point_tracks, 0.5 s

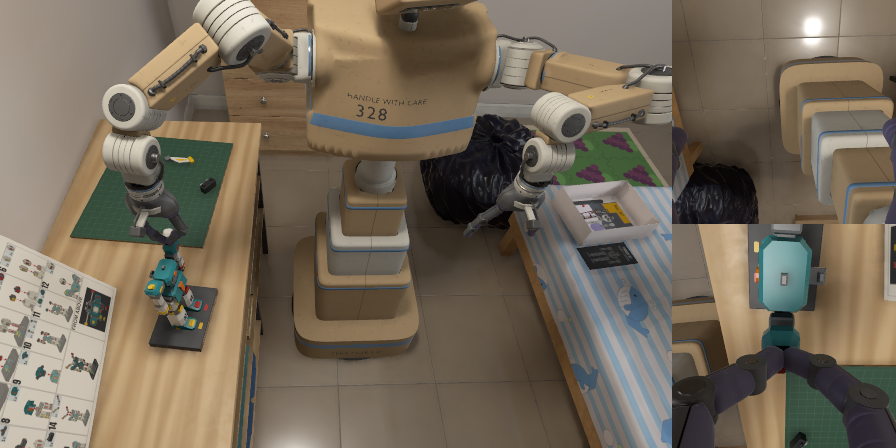R -345 31 885, -7 61 79, -99 -11 -1, 0, tips 0 -7 145, 0 5 146. L 371 17 979, -7 61 79, -100 0 -9, 126, tips 0 75 146, 0 -74 147. Base. Camera 1784, 7 -61 -79
0: (150.1, 199.4, 0.790)
1: (170.4, 238.6, 0.885)
2: (160.6, 237.5, 0.885)
3: (0.000, -0.007, 0.145)
4: (0.000, 0.005, 0.146)
10: (521.4, 195.5, 0.884)
11: (468.3, 230.8, 0.972)
12: (530.7, 230.5, 0.985)
13: (0.000, 0.075, 0.146)
14: (0.000, -0.074, 0.147)
base: (0.000, 0.000, 0.000)

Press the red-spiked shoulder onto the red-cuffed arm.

0: (150.3, 200.8, 0.792)
1: (171.0, 239.6, 0.887)
2: (161.0, 238.6, 0.887)
3: (0.000, 0.008, 0.138)
4: (0.000, -0.018, 0.134)
10: (521.0, 195.9, 0.883)
11: (467.9, 231.2, 0.971)
12: (530.4, 230.9, 0.984)
